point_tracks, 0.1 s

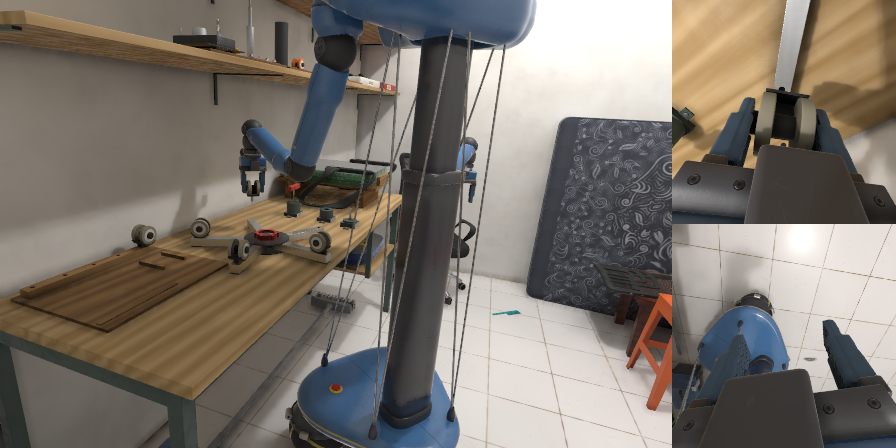R 529 -106 1695, -5 96 28, 100 6 -1, 76. L -318 -133 1524, -5 96 28, -92 7 -40, 57. Base. Camera 483, 5 -96 -29
0: (463.2, 170.1, 1.661)
1: (447.9, 197.5, 1.696)
2: (470.5, 198.8, 1.694)
10: (251.7, 156.9, 1.490)
11: (241.8, 188.7, 1.508)
12: (261.9, 188.0, 1.539)
base: (0.000, 0.000, 0.000)

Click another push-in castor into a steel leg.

0: (463.2, 170.1, 1.661)
1: (447.9, 197.5, 1.695)
2: (470.5, 198.7, 1.694)
10: (251.5, 159.4, 1.492)
11: (242.9, 191.1, 1.512)
12: (260.5, 190.5, 1.539)
